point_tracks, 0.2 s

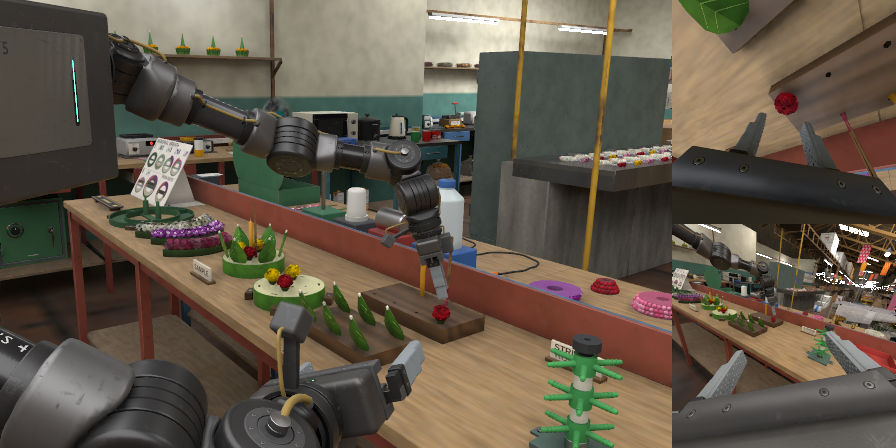R 22 140 610, 37 -14 92, 88 -26 -40, 110. L 224 137 1298, 28 95 16, 17 -22 96, 49. Camera 1397, 1 -97 -23
0: (307.1, 415.8, 0.500)
1: (301.0, 375.1, 0.636)
2: (418.1, 352.5, 0.585)
10: (426.6, 234.2, 1.278)
11: (441.1, 282.7, 1.331)
12: (440.9, 293.1, 1.265)

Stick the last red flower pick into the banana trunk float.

0: (306.6, 414.7, 0.501)
1: (300.6, 374.3, 0.637)
2: (417.5, 351.6, 0.585)
10: (427.3, 237.8, 1.279)
11: (442.0, 285.9, 1.332)
12: (441.8, 296.6, 1.266)
